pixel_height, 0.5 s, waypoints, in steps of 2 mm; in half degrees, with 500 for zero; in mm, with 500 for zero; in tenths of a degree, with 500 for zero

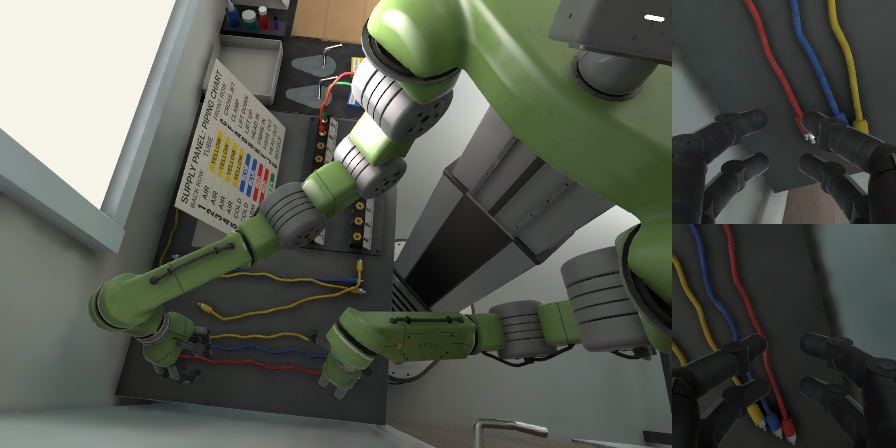R -263 874 65, 19 95 -26, -36 -18 -91, 22, tips 19 -19 147, 18 19 147, -18 19 147, -18 -19 147. L 38 900 38, -6 98 -18, 57 18 80, 23, tips 18 19 147, 18 -19 147, -18 -19 146, -18 19 147. Base. Camera 1776, 3 92 39, 100 -3 0

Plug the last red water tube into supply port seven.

R158352433526471520499t500500500i500500500m500500500r500499500 L342373433523445504501t500500500i500499500m500500500r500500500 B500500500
